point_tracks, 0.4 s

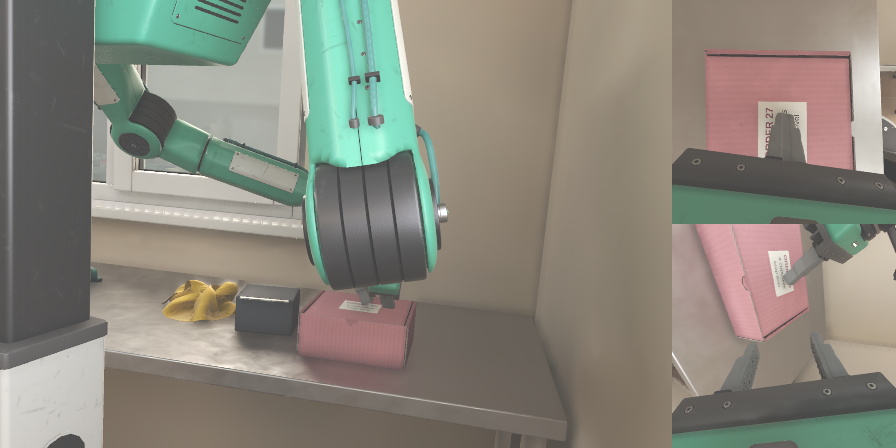R 94 102 1044, 13 47 87, 18 -88 44, 60. L 59 144 1202, 37 93 -6, -38 10 -92, 0. Base. Camera 1187, 7 -99 -14
0: (386.7, 252.9, 0.939)
1: (387.1, 304.9, 1.026)
2: (393.8, 261.5, 1.061)
10: (342.2, 239.8, 1.209)
11: (363.3, 297.6, 1.193)
12: (366.8, 295.5, 1.211)
base: (0.000, 0.000, 0.000)

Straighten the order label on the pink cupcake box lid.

0: (386.6, 252.9, 0.937)
1: (387.0, 305.0, 1.025)
2: (393.7, 261.4, 1.060)
10: (350.6, 245.9, 1.205)
11: (372.0, 304.0, 1.189)
12: (375.4, 301.7, 1.208)
